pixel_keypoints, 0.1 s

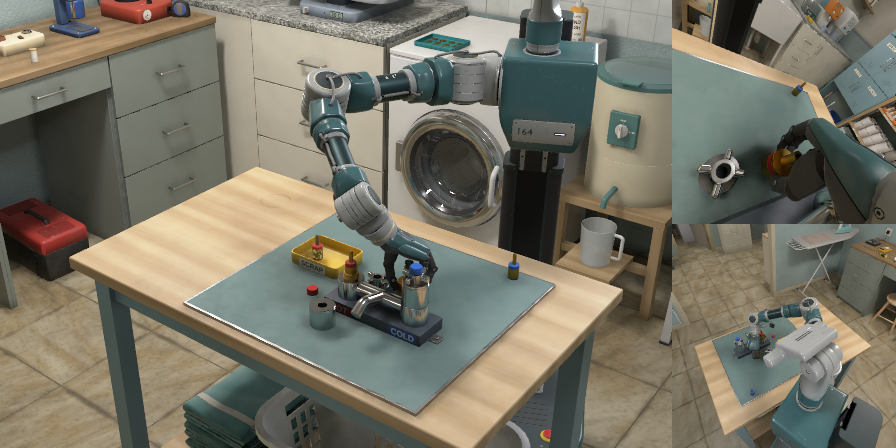R 144 117 1813, 2 89 46, 97 -14 22, 35, tips 15 21 124, 24 71 125, 6 72 125, -10 41 58, -21 40 53. Base. Camera 1001, -1 -88 -47

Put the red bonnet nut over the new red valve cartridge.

R571489493561571494579565493t500513497i500494499m500493498r500501499l500501499 B500500500
